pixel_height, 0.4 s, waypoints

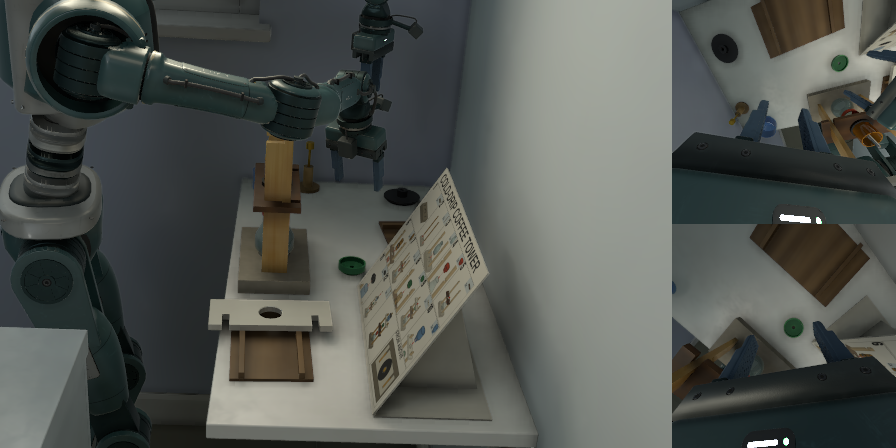R 89 696 1715, 13 97 22, 87 0 -49, 78. L 107 559 1888, -1 100 0, -43 0 -90, 43. Base. Camera 890, 3 42 91, 100 -6 0

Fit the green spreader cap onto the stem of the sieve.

R354246057500443500500 L369087331
